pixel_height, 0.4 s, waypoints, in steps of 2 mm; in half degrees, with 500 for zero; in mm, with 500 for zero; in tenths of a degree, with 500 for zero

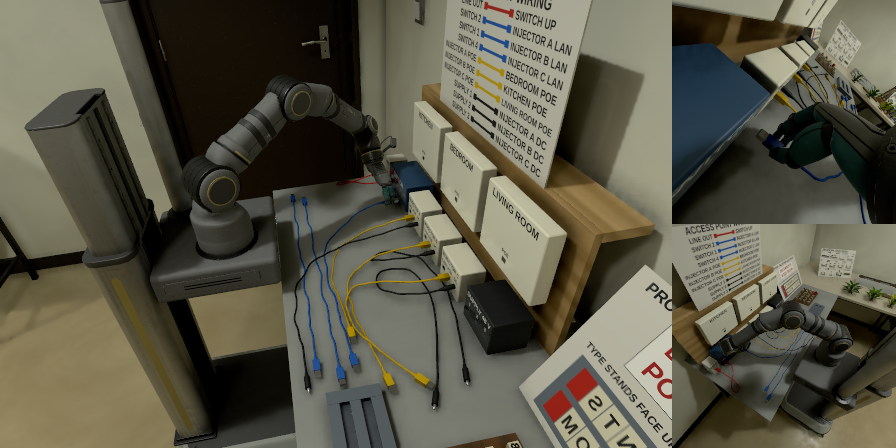R 106 660 1045, 14 99 1, 17 -1 -98, 9, tips 13 29 104, 20 51 105, 6 51 105. Base. Camera 1455, -4 58 82, 100 7 0

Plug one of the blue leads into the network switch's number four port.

R388198397500500500491t502512497i499494498m500492496 B500500500
